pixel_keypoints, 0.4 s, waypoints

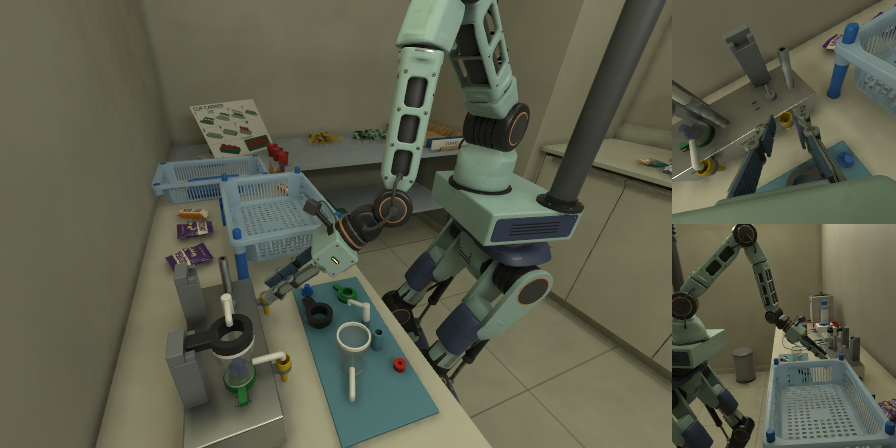R -122 125 600, -78 56 27, -5 -49 87, 32. Base. Camera 509, 3 -87 -49

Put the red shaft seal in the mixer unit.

R568548387514621387512587405 B500500500
